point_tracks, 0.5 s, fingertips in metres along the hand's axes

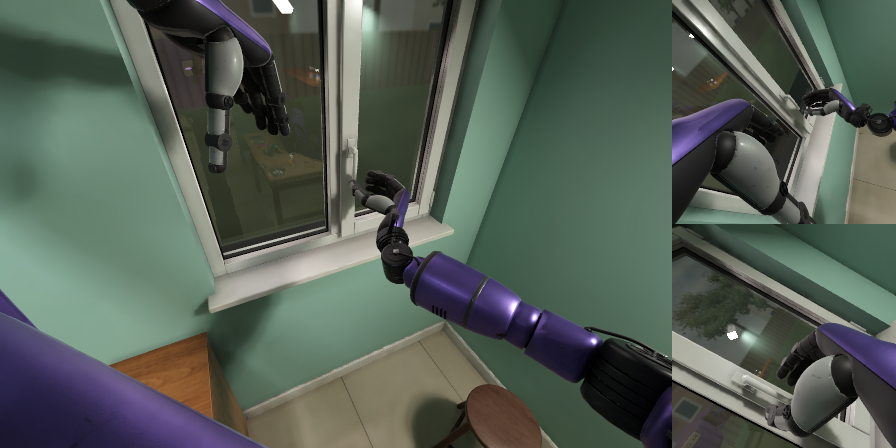R 94 -146 954, -63 -59 51, 77 -38 52, 56, tips 27 41 217, 37 123 219, 7 123 219, -22 124 213, -48 128 191. L -159 -161 534, 0 81 59, -36 55 -75, 168, tips 26 19 216, 37 -182 218, 7 -183 219, -22 -184 213, -49 -181 180. Camera 1836, -1 -81 -59
0: (388.3, 199.3, 0.893)
1: (354.5, 183.6, 0.934)
2: (370.5, 177.0, 0.973)
3 thumb: (0.027, 0.041, 0.217)
4 index: (0.037, 0.123, 0.219)
5 middle: (0.007, 0.123, 0.219)
6 ring: (-0.022, 0.124, 0.213)
7 little: (-0.048, 0.128, 0.191)
10: (239.0, 67.5, 0.463)
11: (218.9, 157.4, 0.463)
12: (277.3, 124.7, 0.604)
13 thumb: (0.026, 0.019, 0.216)
14 index: (0.037, -0.182, 0.218)
15 middle: (0.007, -0.183, 0.219)
16 ring: (-0.022, -0.184, 0.213)
17 little: (-0.049, -0.181, 0.180)

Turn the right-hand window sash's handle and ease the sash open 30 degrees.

0: (386.3, 197.7, 0.903)
1: (353.9, 181.9, 0.947)
2: (368.0, 176.1, 0.982)
3 thumb: (0.027, 0.045, 0.217)
4 index: (0.037, 0.119, 0.219)
5 middle: (0.007, 0.118, 0.219)
6 ring: (-0.022, 0.118, 0.213)
7 little: (-0.048, 0.123, 0.191)
10: (239.0, 67.6, 0.463)
11: (218.9, 157.5, 0.463)
12: (277.3, 124.8, 0.604)
